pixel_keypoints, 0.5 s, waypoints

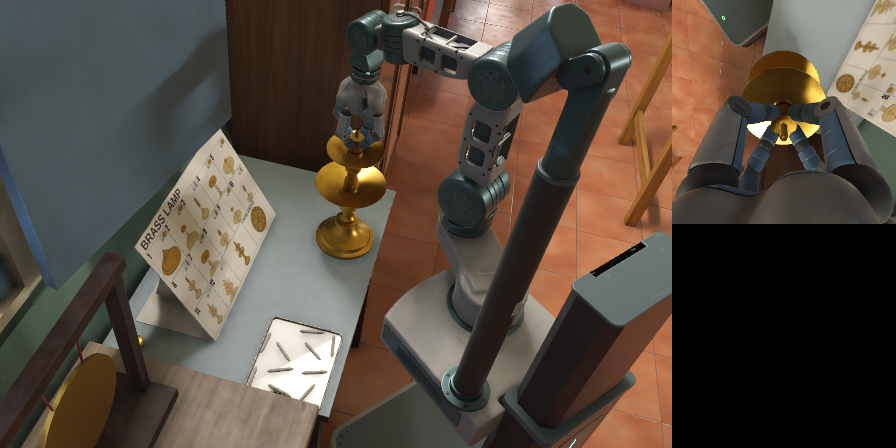R 46 -192 1428, -8 69 72, -74 -52 42, 21, tips 0 -20 156, 19 0 156, 0 19 156, -20 0 156. Base. Camera 1217, 7 -69 -72

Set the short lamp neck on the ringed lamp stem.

R525305499518376500522367499t500511495i479498489m498479488r520498489 B500500500
